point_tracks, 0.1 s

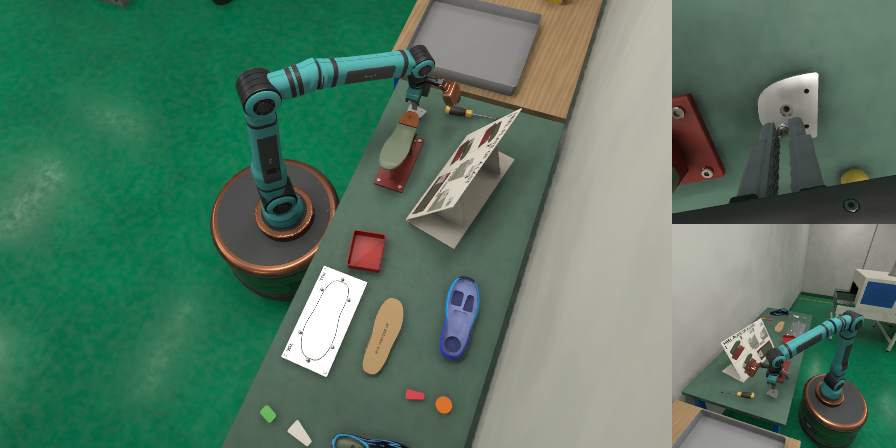R 296 -443 1862, 9 43 90, 40 -84 36, 10. Base. Camera 1588, -9 -43 -90
0: (416.5, 81.9, 1.754)
1: (413.2, 106.9, 1.857)
2: (416.0, 100.8, 1.868)
base: (0.000, 0.000, 0.000)

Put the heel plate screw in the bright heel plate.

0: (416.2, 84.0, 1.768)
1: (413.2, 108.4, 1.871)
2: (415.7, 102.8, 1.881)
